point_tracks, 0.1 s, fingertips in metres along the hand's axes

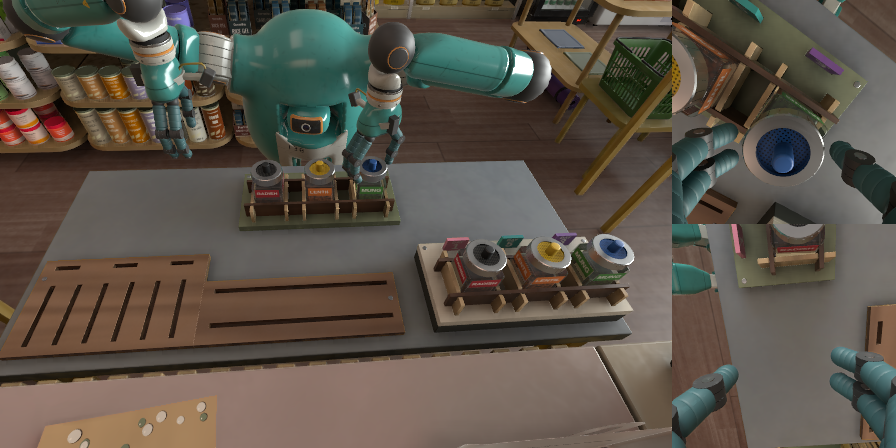R -282 -167 658, -3 63 78, 5 78 -63, 74, tips 0 -46 145, 12 45 147, -12 45 147. L 75 -120 721, -5 65 76, 82 -41 40, 73, tips 0 46 145, 12 -45 146, -12 -45 146. Base. Camera 595, 4 -63 -77
0: (161.9, 72.3, 0.565)
1: (189.8, 119.1, 0.688)
2: (178.6, 150.1, 0.629)
3 thumb: (0.000, -0.046, 0.145)
4 index: (0.012, 0.045, 0.147)
5 middle: (-0.012, 0.045, 0.147)
10: (379.7, 113.0, 0.630)
11: (388.5, 157.2, 0.740)
12: (353.3, 172.8, 0.703)
13 thumb: (0.000, 0.046, 0.145)
14 index: (0.012, -0.045, 0.146)
15 middle: (-0.012, -0.045, 0.146)
base: (0.000, 0.000, 0.000)

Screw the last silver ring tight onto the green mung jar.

0: (161.8, 72.2, 0.565)
1: (189.7, 119.0, 0.688)
2: (178.5, 150.1, 0.628)
4 index: (0.012, 0.046, 0.147)
10: (379.4, 112.7, 0.629)
11: (382.5, 152.7, 0.747)
12: (359.5, 176.9, 0.695)
